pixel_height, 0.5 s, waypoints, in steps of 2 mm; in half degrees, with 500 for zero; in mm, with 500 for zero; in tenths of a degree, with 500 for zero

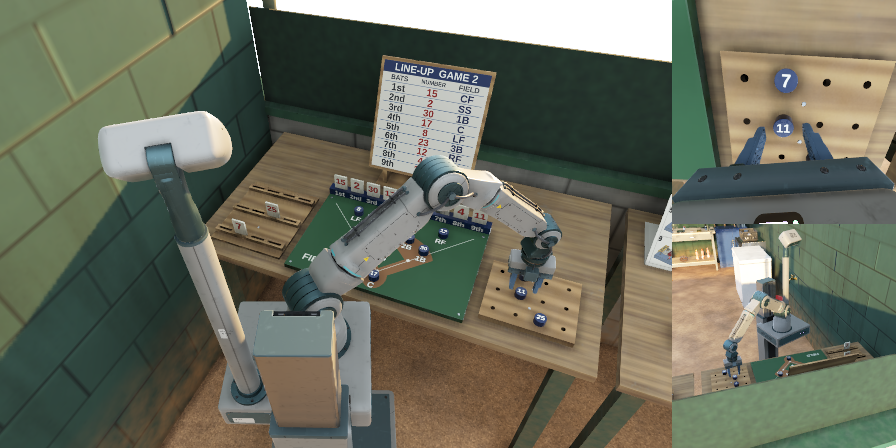R 461 1128 838, 0 100 0, 96 0 -27, 52. Base. Camera 1990, -4 71 70, 100 5 0

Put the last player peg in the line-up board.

R520291418500500500497 B500500500
